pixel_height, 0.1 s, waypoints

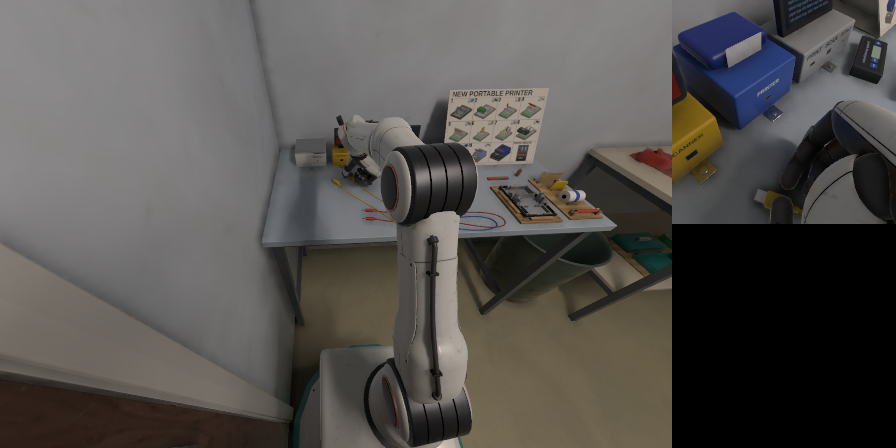R 69 552 778, -38 89 27, 87 24 43, 1, tips 25 51 154, 26 84 157, 9 62 104, -14 57 93, -31 56 83. Base. Camera 562, 0 73 68, 100 0 0

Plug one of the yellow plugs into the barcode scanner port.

R351177007500500500501t499498502i500499500m500500500r500500500l500500500 B500500500
